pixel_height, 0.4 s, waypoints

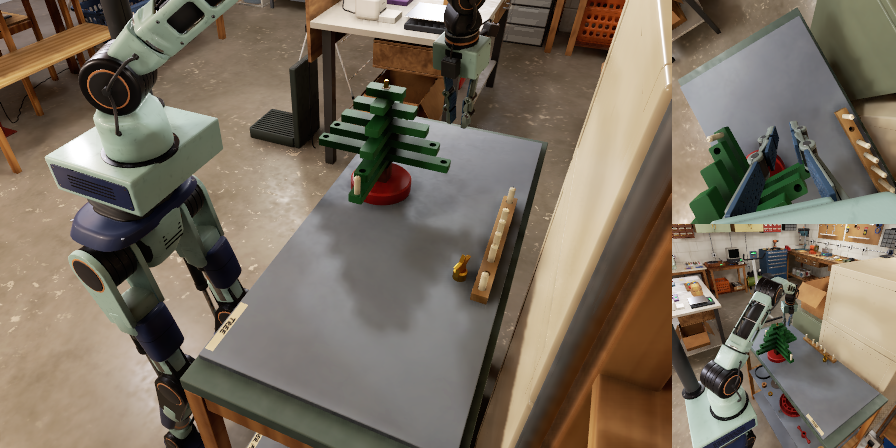R 262 526 994, 14 97 18, 78 0 -62, 23. Base. Camera 707, -1 64 77, 100 1 0

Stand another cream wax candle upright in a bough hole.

R511169114507531493500 B500500500
